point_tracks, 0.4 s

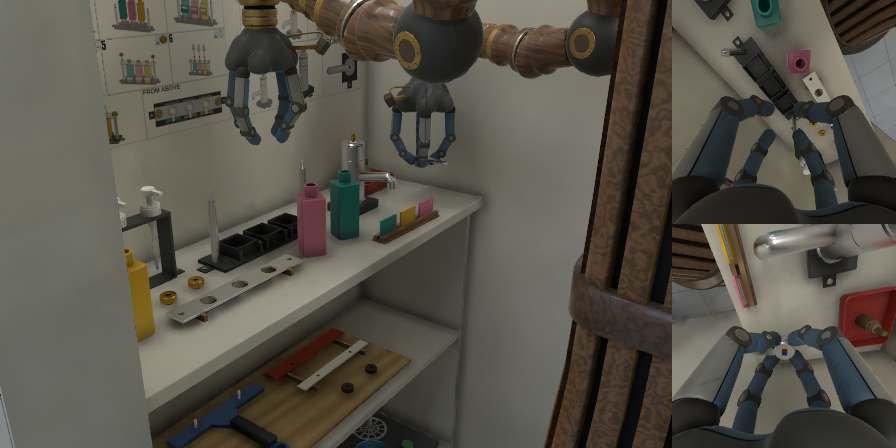R 193 -150 1446, 1 93 37, 6 -37 93, 23, tips 0 -20 178, 21 0 178, 0 23 179, -22 1 178. L -126 -167 1155, 1 93 37, 88 17 -45, 46, tips 0 32 179, 33 0 179, 0 -33 179, -33 -1 179. Base. Camera 1354, -1 -93 -37
0: (423.0, 103.1, 1.402)
1: (421.3, 159.0, 1.426)
2: (420.1, 153.7, 1.466)
3: (0.000, -0.020, 0.178)
4: (0.021, 0.000, 0.178)
5: (0.000, 0.023, 0.179)
6: (-0.022, 0.001, 0.178)
10: (261.3, 61.8, 1.111)
11: (280.3, 132.0, 1.141)
12: (250.0, 128.3, 1.170)
13: (0.000, 0.032, 0.179)
14: (0.033, 0.000, 0.179)
15: (0.000, -0.033, 0.179)
16: (-0.033, -0.001, 0.179)
base: (0.000, 0.000, 0.000)

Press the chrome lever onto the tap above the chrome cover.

0: (390.8, 72.6, 1.362)
1: (390.5, 129.9, 1.393)
2: (389.0, 126.9, 1.419)
3: (0.000, 0.012, 0.156)
4: (-0.021, 0.000, 0.145)
5: (0.000, -0.022, 0.144)
6: (0.020, 0.000, 0.146)
10: (261.2, 61.9, 1.112)
11: (280.2, 132.1, 1.141)
12: (249.9, 128.3, 1.171)
